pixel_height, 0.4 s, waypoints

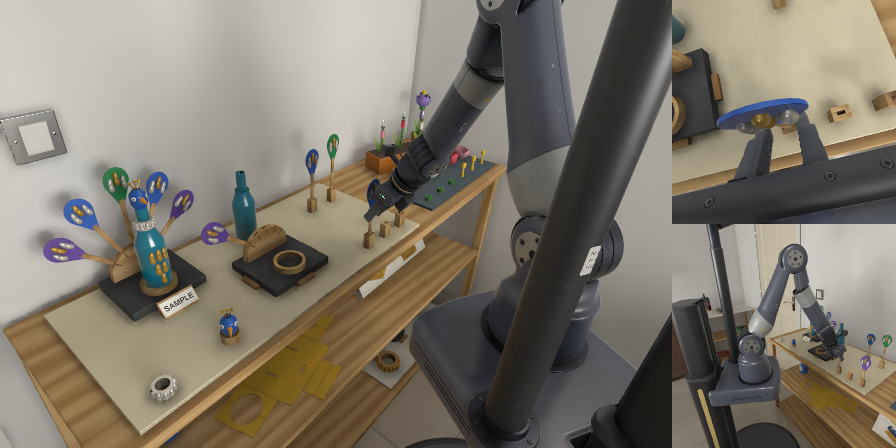R 103 515 887, -41 84 36, 65 0 76, 28. Base. Camera 625, 1 52 85, 100 -2 0

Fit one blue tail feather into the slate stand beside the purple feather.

R371214102500500500500 B500499500
